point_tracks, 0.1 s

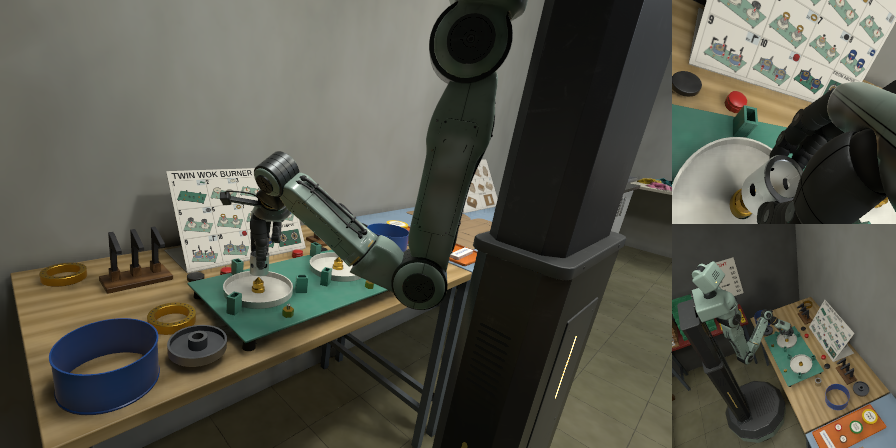R -184 80 926, -10 95 30, -20 -32 93, 37, tips 19 27 148, 31 84 150, 8 83 150, -13 51 67. Base. Camera 503, 10 -95 -30
0: (261.3, 208.4, 0.889)
1: (259.4, 260.6, 0.899)
2: (258.9, 251.2, 0.952)
3: (0.019, 0.027, 0.148)
4: (0.031, 0.084, 0.150)
5: (0.008, 0.083, 0.150)
6: (-0.013, 0.051, 0.067)
base: (0.000, 0.000, 0.000)

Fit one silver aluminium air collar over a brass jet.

0: (261.1, 211.3, 0.891)
1: (259.2, 262.0, 0.908)
2: (258.9, 255.0, 0.947)
3: (0.021, 0.045, 0.144)
4: (0.030, 0.074, 0.148)
5: (0.008, 0.074, 0.147)
